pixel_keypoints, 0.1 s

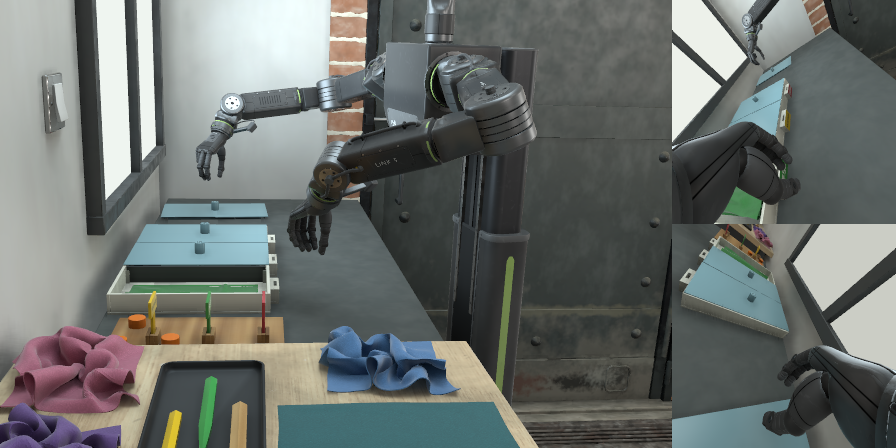R -339 -135 2003, -3 97 24, -52 19 -83, 40, tips 13 13 104, 20 65 105, 6 66 105, -8 34 55, -18 33 50. L -36 44 1397, 4 95 29, 56 22 -80, 18, tips 13 -24 104, 17 -55 105, 4 -55 105, -11 -55 102, -23 -56 92. Base. Camera 501, 3 -97 -25

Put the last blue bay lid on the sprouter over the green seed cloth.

R378358524385418523371423524t500500500i500500500m500500500r500500500l500500500 L477442500485535502476530498t500500500i500499500m500500500r500501500l500500500 B500500500
